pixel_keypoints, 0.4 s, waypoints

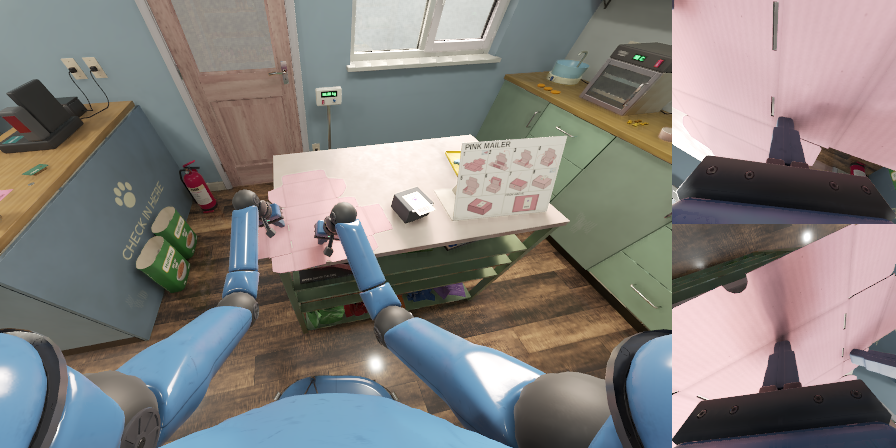R -56 60 839, -35 39 85, -94 -13 -33, 0. L -218 -3 892, 26 29 92, -93 34 15, 0. Base. Head 0 50. Camera 1559, 0 -65 -76

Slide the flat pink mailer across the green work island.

R495521477488545471480544466 L429493486443514480448511480 B500500500 E500500
